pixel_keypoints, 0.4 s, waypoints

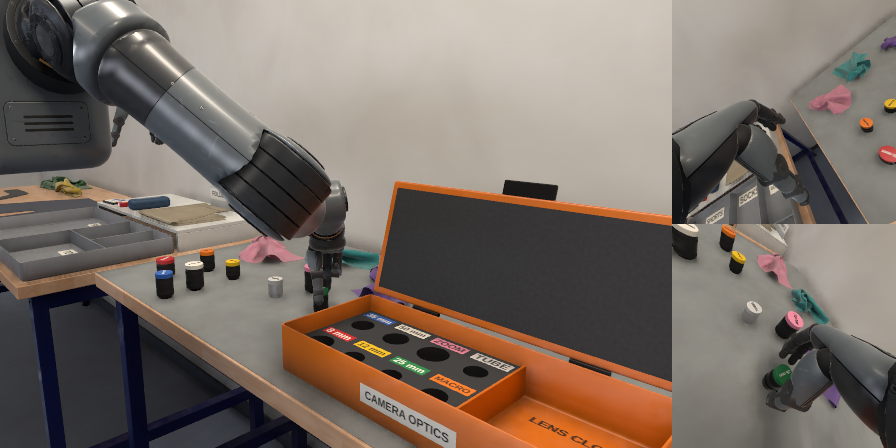R -31 130 1052, 0 98 22, 4 -22 98, 56, tips 17 11 124, 27 83 125, 6 83 125, -13 40 67. L -502 -211 1352, 0 98 22, -74 15 -66, 96, tips 17 13 122, 29 -106 123, 6 -107 125, -18 -107 121. Camera 397, 0 -98 -21

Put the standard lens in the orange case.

R483510500482607505485591496t500505500i500495500m500495500r500500500 L297301500
